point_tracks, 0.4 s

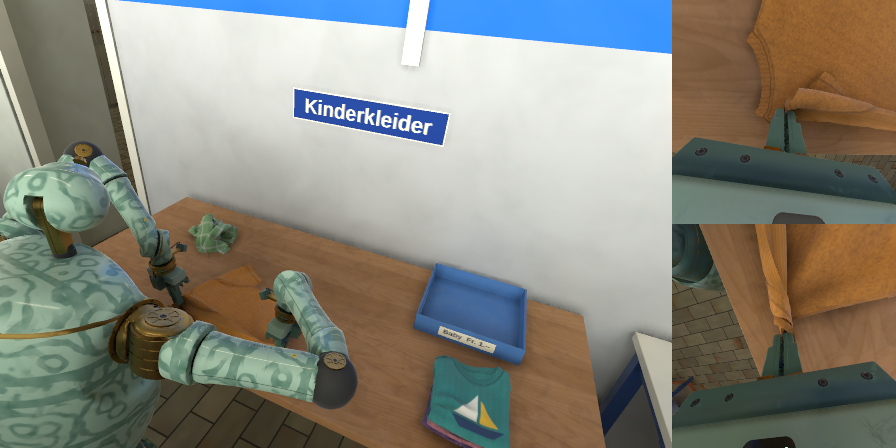R -146 332 1008, -21 87 45, 42 -34 85, 2. L -473 226 1144, 7 84 54, 87 21 -45, 3. Base. Camera 1665, 6 -86 -51
0: (286.5, 314.5, 0.954)
1: (277.3, 351.9, 0.998)
2: (281.8, 346.7, 1.017)
10: (164.0, 267.7, 1.079)
11: (179.4, 299.8, 1.139)
12: (174.2, 297.5, 1.149)
base: (0.000, 0.000, 0.000)

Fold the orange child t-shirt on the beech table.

0: (284.0, 322.3, 0.963)
1: (274.8, 360.6, 1.002)
2: (278.9, 356.1, 1.020)
10: (165.4, 275.0, 1.088)
11: (178.0, 307.8, 1.144)
12: (173.3, 305.7, 1.153)
